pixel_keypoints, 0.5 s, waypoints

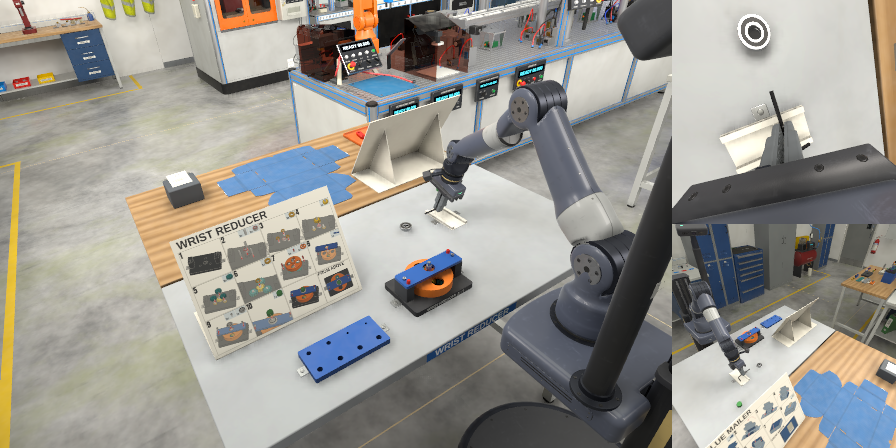R 340 -57 1456, -14 70 70, -50 -66 56, 5. Base. Camera 834, -8 -83 -56

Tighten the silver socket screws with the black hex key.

R614439511605484509598474512 B500500500
